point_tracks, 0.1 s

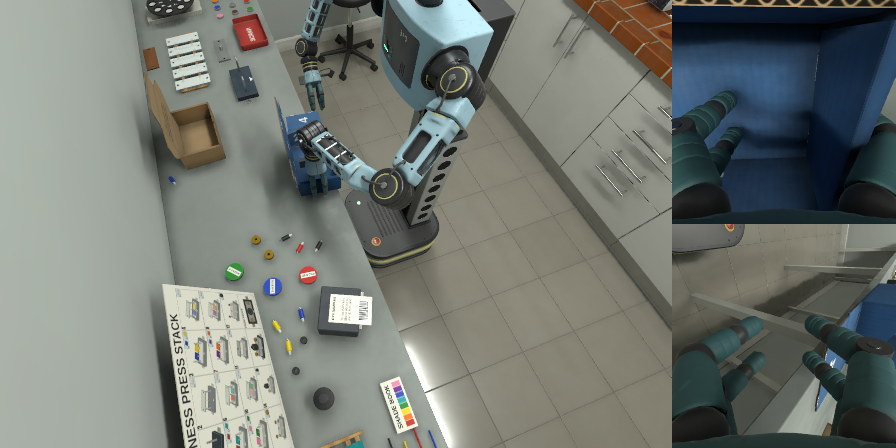R -73 -472 1408, 19 96 19, 12 17 -98, 34, tips 18 -26 131, 19 25 131, -19 25 131, -19 -26 131. L -65 -147 1201, 2 49 87, 22 85 -49, 80, tips 19 49 131, 19 -47 131, -19 -48 131, -19 48 131. Base. Camera 1883, -2 -45 -89
0: (310.7, 74.3, 1.385)
1: (316.3, 106.6, 1.435)
2: (317.2, 104.5, 1.382)
3: (0.018, -0.026, 0.131)
4: (0.019, 0.025, 0.131)
5: (-0.019, 0.025, 0.131)
6: (-0.019, -0.026, 0.131)
10: (313.4, 157.0, 1.097)
11: (318.9, 191.7, 1.177)
12: (313.3, 168.7, 1.225)
13: (0.019, 0.049, 0.131)
14: (0.019, -0.047, 0.131)
15: (-0.019, -0.048, 0.131)
16: (-0.019, 0.048, 0.131)
base: (0.000, 0.000, 0.000)

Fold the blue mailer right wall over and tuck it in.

0: (311.1, 77.5, 1.393)
1: (316.5, 109.5, 1.444)
2: (317.5, 107.6, 1.391)
4: (0.019, 0.026, 0.130)
5: (-0.019, 0.026, 0.130)
6: (-0.019, -0.025, 0.130)
10: (313.6, 158.4, 1.104)
11: (319.2, 193.0, 1.184)
12: (313.5, 170.2, 1.233)
13: (0.019, 0.047, 0.132)
14: (0.019, -0.048, 0.131)
16: (-0.019, 0.047, 0.131)
